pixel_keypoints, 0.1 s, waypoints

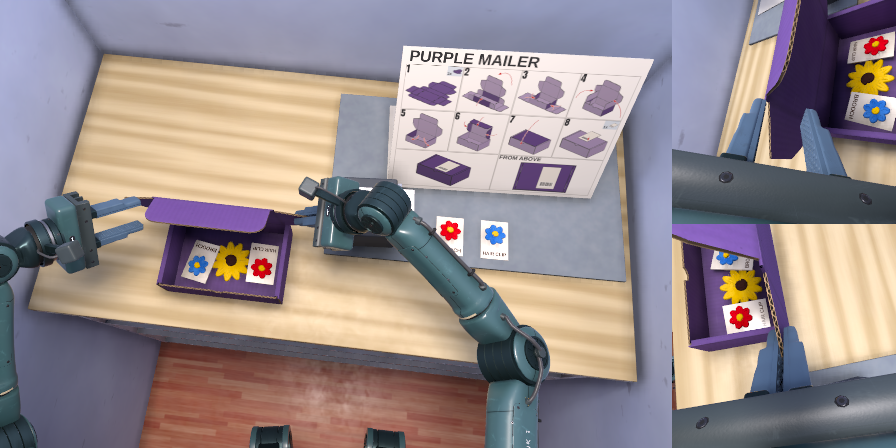R -58 -10 909, -61 6 79, 12 -98 16, 2. L -333 -15 857, 68 -30 67, -8 88 48, 34. Base. Camera 1026, -1 -31 -95

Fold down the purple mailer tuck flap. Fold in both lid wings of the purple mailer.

R509480501465496501467483500 L205460501281488503283440527 B500500500
